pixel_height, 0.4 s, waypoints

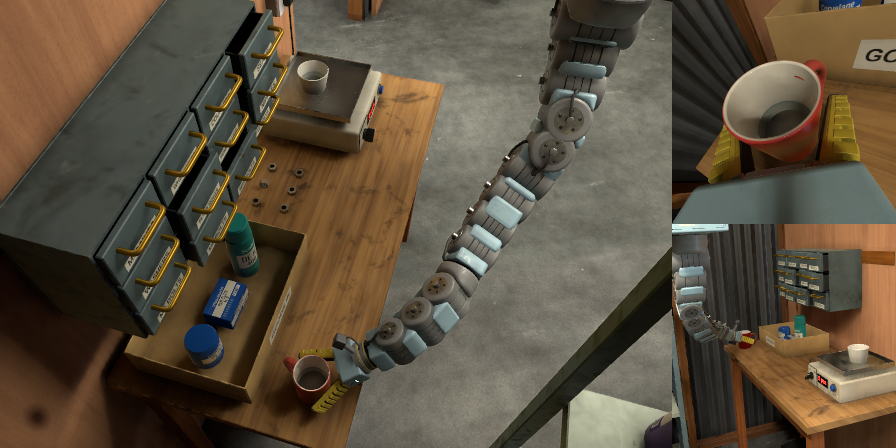R -68 1184 406, -85 47 -23, -27 0 96, 91. Base. Camera 1222, 0 82 57, 100 1 0

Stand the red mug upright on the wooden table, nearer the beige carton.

R310381043500501501501 B499500500
